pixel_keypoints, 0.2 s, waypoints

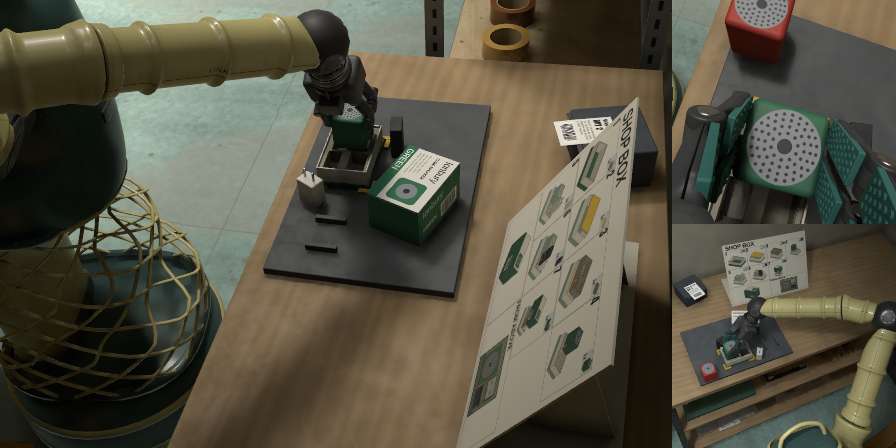R 22 -184 1334, 20 27 94, 97 10 -24, 56. Camera 928, -10 -70 -71

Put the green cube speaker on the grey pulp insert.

R499290508492336506533341507
